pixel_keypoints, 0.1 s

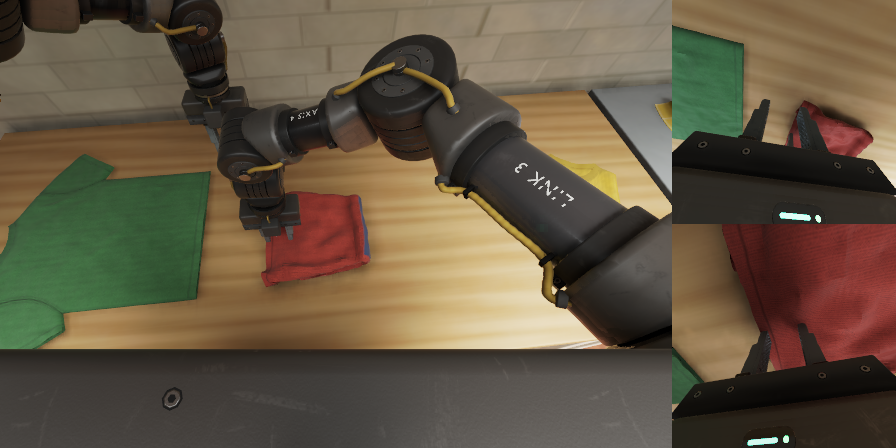R -127 24 700, 0 49 87, 99 -9 5, 39. L -225 -169 681, 1 59 81, 99 -9 5, 39. Base. Head 0 60. Camera 639, 0 -50 -87

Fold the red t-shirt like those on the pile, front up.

R432472503 B500500500 E499500
